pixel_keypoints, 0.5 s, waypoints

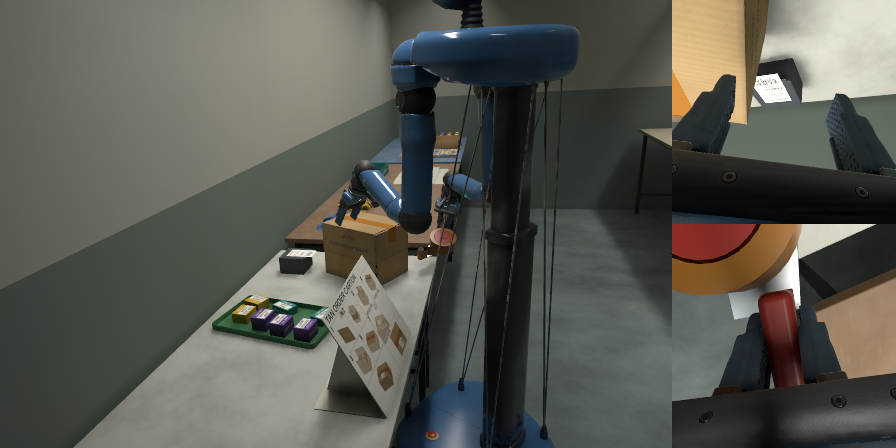R 464 15 2193, -8 90 43, -89 -26 37, 26. L 40 -21 1927, -28 76 59, -69 27 -68, 75. Base. Camera 850, -7 -95 -30

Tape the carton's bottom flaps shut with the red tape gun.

R610479509606519504602515507 L519453500
